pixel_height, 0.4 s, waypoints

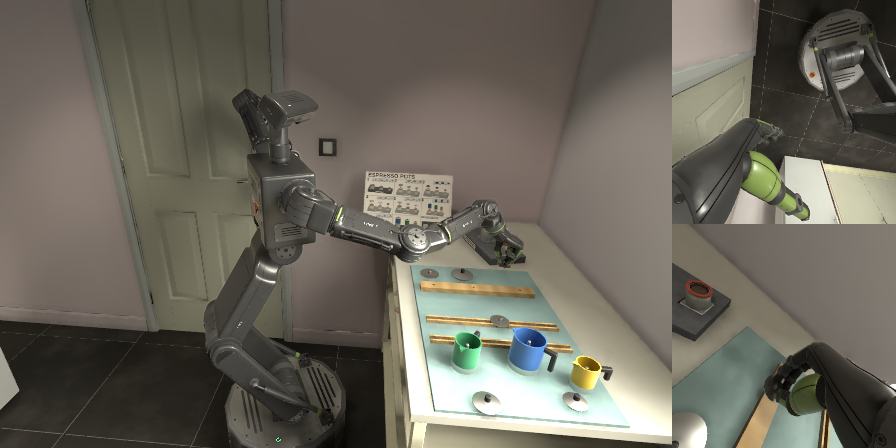R 582 662 1151, 1 100 1, 100 -1 1, 1, tips 15 39 124, 24 58 126, 6 52 125, -11 43 56, -22 42 51. L -299 623 1585, -70 30 -65, -11 -94 -31, 96, tips 15 12 123, 21 -106 124, 4 -106 125, -13 -107 122, -28 -104 102. Base. Camera 785, 1 42 91, 100 -2 0

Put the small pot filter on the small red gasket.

R505261117500500501499t502506499i498493498m500501500r500500500l500500500 L265198162500500501500 B581491611
